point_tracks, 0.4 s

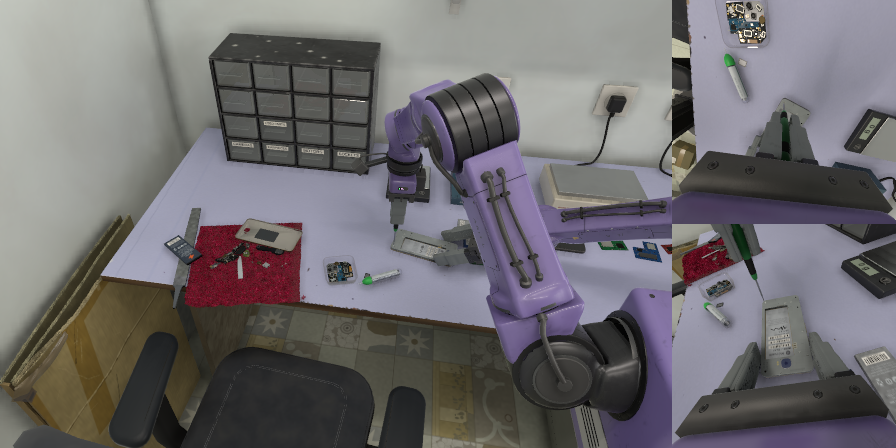R 241 52 1042, -77 20 60, 37 -62 69, 68. L 130 -19 999, -1 75 67, 7 -66 74, 13. Camera 756, 0 -74 -67
0: (496.5, 236.3, 0.970)
1: (439.1, 260.0, 1.012)
2: (447.7, 233.7, 1.073)
10: (401.9, 167.7, 0.919)
11: (396.1, 209.3, 1.011)
12: (396.4, 219.3, 0.987)

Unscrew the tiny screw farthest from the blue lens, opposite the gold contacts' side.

0: (496.4, 236.4, 0.970)
1: (439.5, 258.6, 1.015)
2: (447.2, 235.0, 1.070)
10: (401.4, 167.5, 0.920)
11: (400.4, 212.9, 1.003)
12: (391.9, 215.0, 0.998)
